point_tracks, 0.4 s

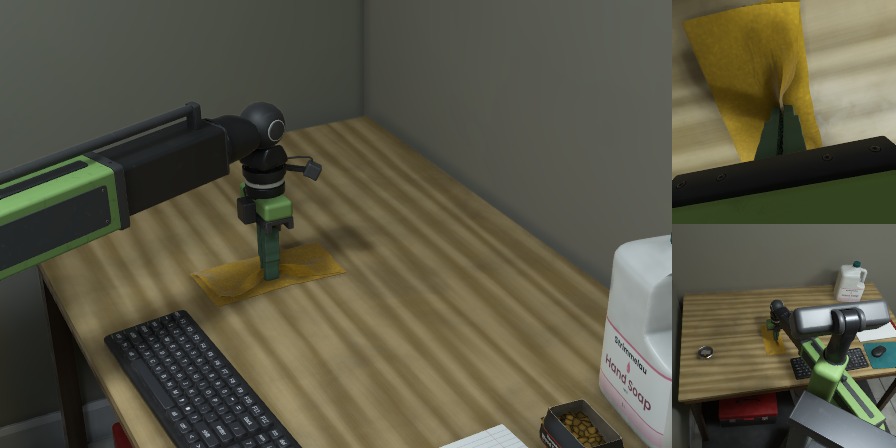R -109 77 1852, 2 90 44, 44 38 -81, 3. Camera 948, -1 -88 -47
0: (265.2, 203.8, 1.800)
1: (266.1, 266.7, 1.861)
2: (271.6, 272.5, 1.843)

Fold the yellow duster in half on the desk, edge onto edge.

0: (265.1, 197.0, 1.794)
1: (265.8, 259.9, 1.857)
2: (271.9, 266.3, 1.836)
